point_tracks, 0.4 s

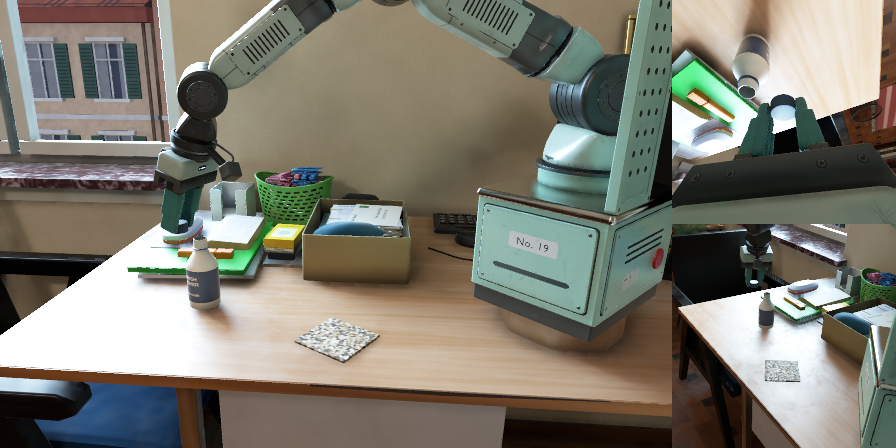R -263 -6 841, -30 86 41, -40 28 -88, 29. Camera 420, 0 -95 -30
0: (190.0, 153.3, 0.792)
1: (186.4, 215.7, 0.863)
2: (166.7, 223.6, 0.820)

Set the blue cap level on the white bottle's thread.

0: (213.0, 154.6, 0.845)
1: (198.2, 217.2, 0.893)
2: (193.8, 220.5, 0.873)
